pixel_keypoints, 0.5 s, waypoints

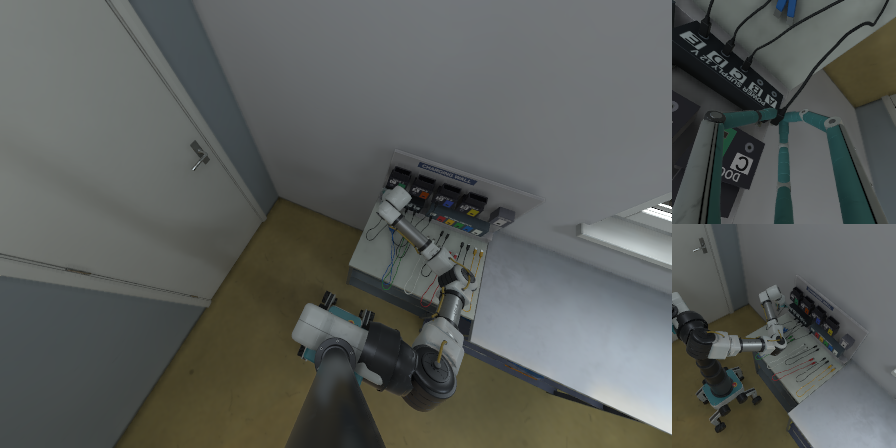R 256 -131 1167, 4 -10 99, -99 -14 2, 4, tips 0 -17 197, 2 2 199, -4 2 200. Base. Camera 1943, 0 -42 -91

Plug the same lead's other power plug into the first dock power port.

R551454468556459468541452473t500531488i459476472m544475470 B500500500
